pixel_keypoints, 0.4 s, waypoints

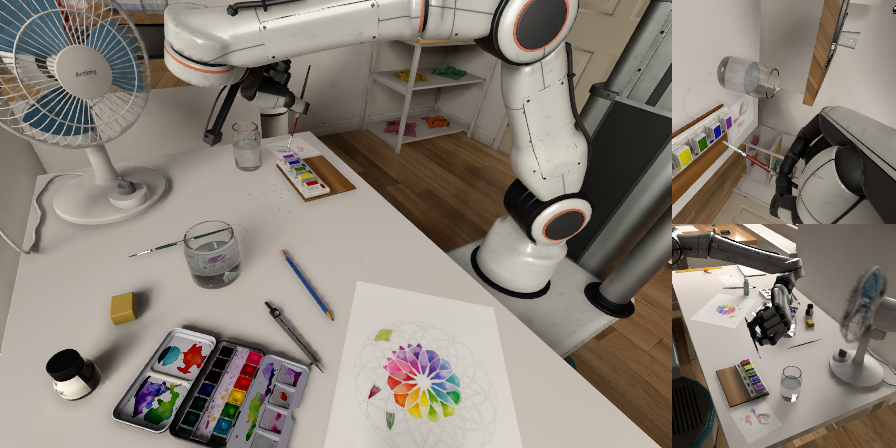R -74 -245 696, 71 11 69, -57 -49 66, 0, tips 24 56 155, 27 77 156, 9 64 89, -15 61 80, -31 57 75. Base. Camera 436, 7 -77 -63

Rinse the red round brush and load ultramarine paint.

R422304592472335575468331574t501505497i501495497r501500500l501500500 B500500500
